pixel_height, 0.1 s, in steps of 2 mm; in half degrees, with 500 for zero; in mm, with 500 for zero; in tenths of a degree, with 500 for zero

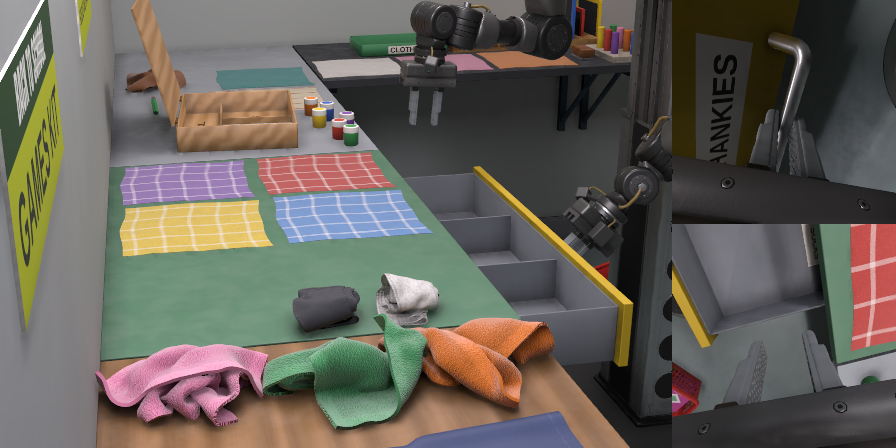R 179 545 2139, -8 100 -2, -98 -8 -17, 36. L 413 755 1834, -70 70 -14, 69 71 14, 12. Base. Camera 1437, 0 34 94, 100 1 0

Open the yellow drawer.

R423118446500500500500 L562262341500500499494
